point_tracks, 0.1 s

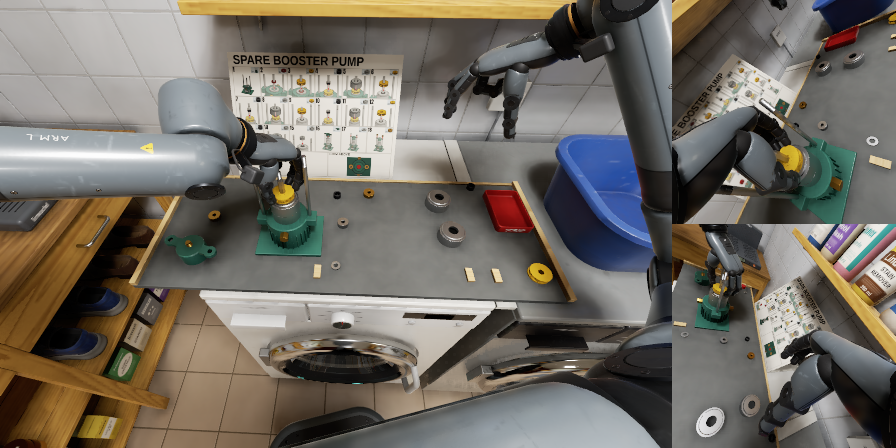R 243 -181 490, 0 63 78, -75 -51 41, 89, tips 17 -8 123, 28 96 125, 6 99 125, -13 40 66. L -100 -66 546, -4 60 80, -63 61 -48, 37, tips 17 -17 124, 26 -70 125, 6 -70 126, -14 -42 57. Base. Head -12 52. Camera 547, 0 -62 -78
0: (510.9, 37.5, 0.397)
1: (509.5, 129.0, 0.468)
2: (448.0, 106.0, 0.513)
3: (0.017, -0.008, 0.123)
4: (0.028, 0.096, 0.125)
5: (0.006, 0.099, 0.125)
6: (-0.013, 0.040, 0.066)
10: (274.4, 134.8, 0.450)
11: (271.6, 196.6, 0.532)
12: (293.1, 180.1, 0.560)
13: (0.017, -0.017, 0.124)
14: (0.026, -0.070, 0.125)
15: (0.006, -0.070, 0.126)
16: (-0.014, -0.042, 0.057)
base: (0.000, 0.000, 0.000)
head: (-0.210, 0.900)

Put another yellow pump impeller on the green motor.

0: (479.3, 46.9, 0.416)
1: (478.0, 130.5, 0.492)
2: (429.6, 113.7, 0.526)
3: (0.017, 0.003, 0.124)
4: (0.027, 0.085, 0.125)
5: (0.006, 0.088, 0.125)
10: (272.2, 125.0, 0.437)
11: (269.5, 190.1, 0.519)
12: (292.1, 173.1, 0.547)
13: (0.017, -0.016, 0.124)
14: (0.026, -0.071, 0.125)
15: (0.006, -0.071, 0.125)
16: (-0.014, -0.042, 0.056)
